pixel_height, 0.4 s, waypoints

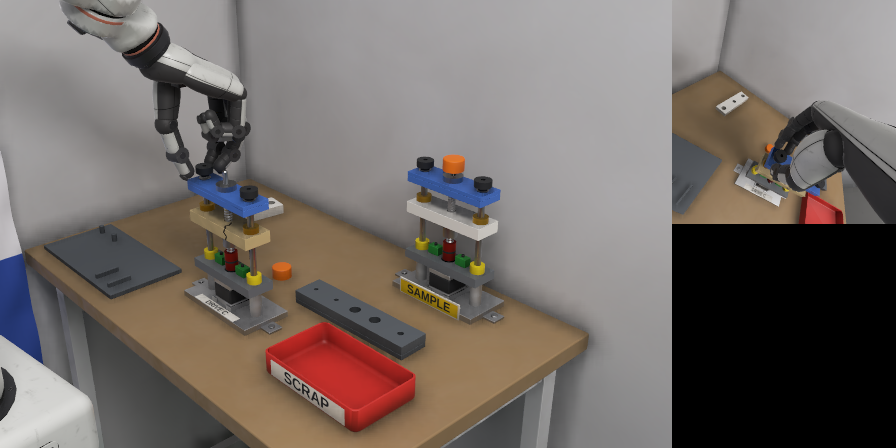R -202 430 1140, 0 100 0, 75 0 66, 28, tips 21 42 177, 34 91 178, 8 91 178, -14 57 94, -30 55 85. Base. Camera 651, 0 42 91, 100 1 0

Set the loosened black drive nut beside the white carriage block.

R200159223499575499499t500500500i500500500m500500500r500499499l501500500 B500500500
